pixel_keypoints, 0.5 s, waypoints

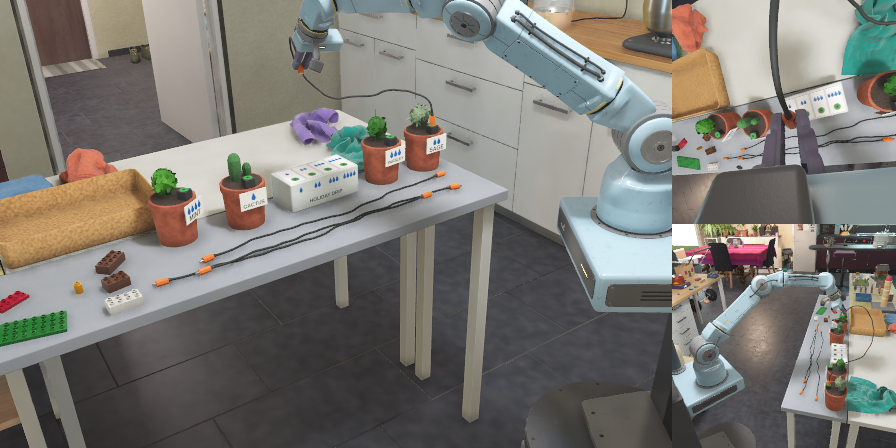R -84 -361 1534, -33 54 77, 87 -14 47, 12. Base. Camera 1484, -4 -89 -46

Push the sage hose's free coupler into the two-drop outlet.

R508365540472386537478381536 B500500500
